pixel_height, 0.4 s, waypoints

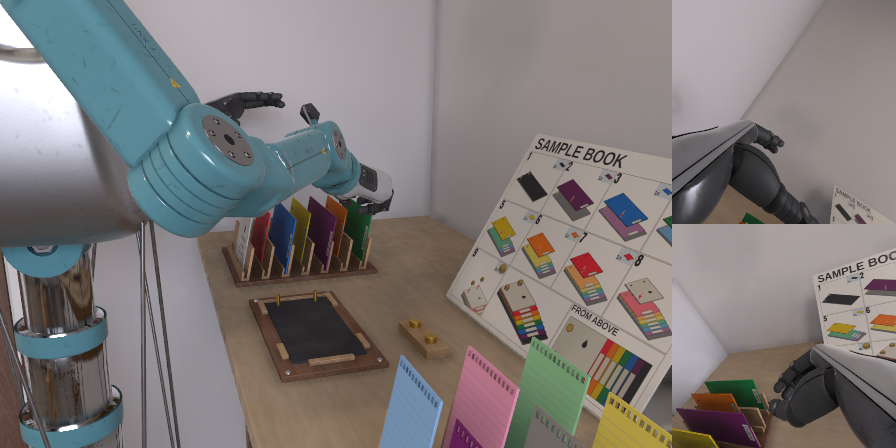R 29 226 1003, -24 54 80, 97 15 18, 10, tips 15 35 124, 21 59 125, 4 60 126. L -154 98 1241, 75 6 -66, -63 34 -70, 96, tips 15 12 123, 21 -106 124, 4 -106 125. Base. Camera 384, 0 25 97, 100 1 0

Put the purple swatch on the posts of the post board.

R342213124495488506504t499497501i500502500m500501501 L256110286 B500500500
